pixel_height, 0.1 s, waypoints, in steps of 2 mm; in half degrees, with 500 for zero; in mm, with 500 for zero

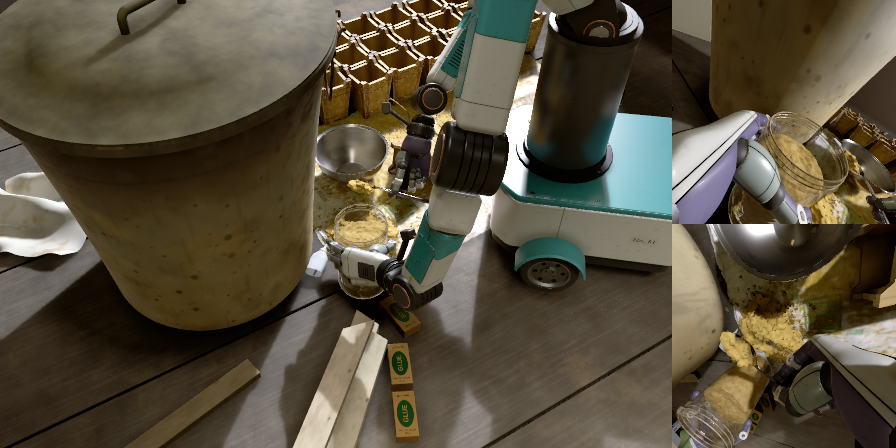R 84 1075 1112, -32 13 -94, -4 99 15, 0, tips 16 41 121, 24 53 121, 6 55 122, -8 29 64, -17 31 56. L 4 1070 962, 5 44 90, 100 -6 -2, 93, tips 11 11 120, 22 -113 114, 3 -106 122, -13 -105 119, -28 -97 101. Camera 1204, -3 72 69, 100 4 0

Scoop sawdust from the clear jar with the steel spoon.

R395191065500500500500t502512495i498493498m500496498r500500499l501500501 L360241067500500500499t500496500i500499500m501508502r500501500l500500500
